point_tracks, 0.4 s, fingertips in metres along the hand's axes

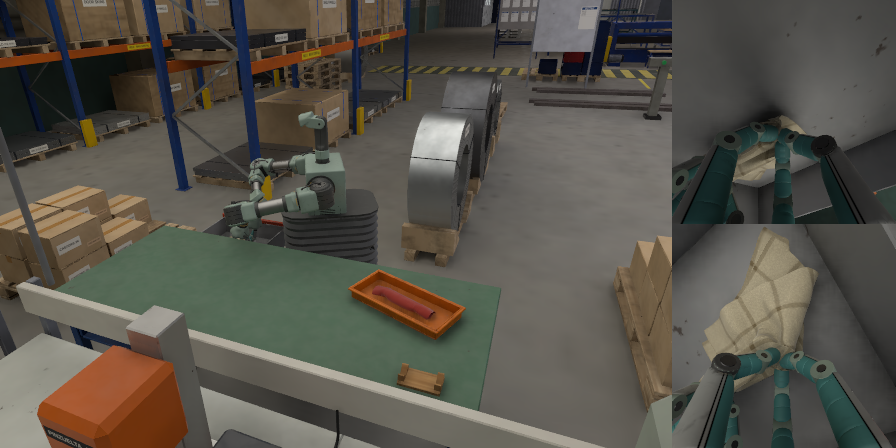R -459 77 2421, -29 80 53, 96 20 21, 4, tips 0 -13 144, 0 1 145, -14 5 144. L -506 123 2327, -29 79 54, -43 39 -81, 2, tips 0 0 145, 11 -10 144, -9 -7 143. Base. Camera 1814, -3 -90 -43
0: (252.4, 219.4, 2.357)
1: (245.9, 237.1, 2.418)
2: (250.4, 238.0, 2.423)
3 thumb: (0.000, -0.013, 0.144)
4 index: (0.000, 0.001, 0.145)
5 middle: (-0.014, 0.005, 0.144)
10: (239.6, 228.6, 2.262)
11: (234.2, 248.1, 2.318)
12: (236.8, 246.3, 2.336)
13 thumb: (0.000, 0.000, 0.145)
14 index: (0.011, -0.010, 0.144)
15 middle: (-0.009, -0.007, 0.143)
base: (0.000, 0.000, 0.000)

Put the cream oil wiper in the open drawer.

0: (256.7, 223.1, 2.356)
1: (250.4, 240.8, 2.418)
2: (254.2, 241.5, 2.422)
3 thumb: (0.000, -0.006, 0.140)
4 index: (-0.007, -0.004, 0.135)
5 middle: (0.000, 0.000, 0.136)
10: (243.9, 232.5, 2.261)
11: (238.5, 251.9, 2.318)
12: (240.9, 250.2, 2.334)
13 thumb: (0.000, -0.002, 0.139)
14 index: (-0.001, 0.000, 0.137)
15 middle: (-0.001, 0.000, 0.137)
